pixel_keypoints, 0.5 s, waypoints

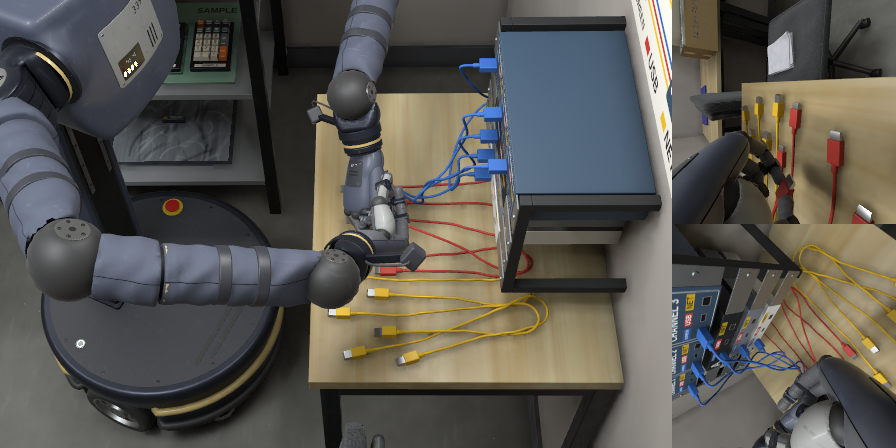R 79 -50 1417, 12 -86 50, 47 50 73, 11, tips 15 28 125, 15 65 126, 6 44 74, -10 40 66, -22 39 60. L 88 -4 1617, 63 52 58, 46 -85 27, 4, tips 18 -33 106, 18 -60 107, 7 -44 65, -9 -41 58, -21 -40 53. Camera 1394, -3 -55 -84

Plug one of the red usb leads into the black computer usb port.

R563558534538454542552470543t500500500i500501500m500500500r500500501l500500500 L488420501547472490541487495t501497498i501504498m500499499r499499499l500499499
